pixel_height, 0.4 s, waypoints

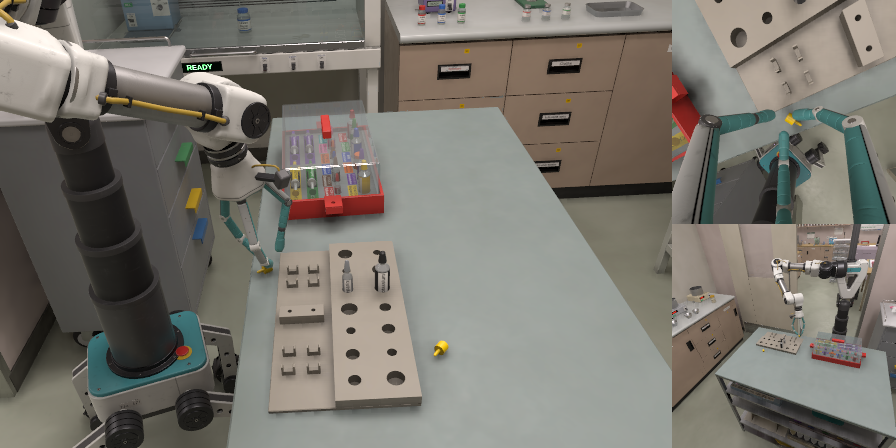R -139 591 778, 16 98 12, -80 20 -56, 27, tips 0 -20 200, 18 10 200, -17 10 199. Base. Camera 629, -2 57 82, 100 4 0

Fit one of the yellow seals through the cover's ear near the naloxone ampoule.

R269263016500502499501t500500500i500500500m500500500 B500500500
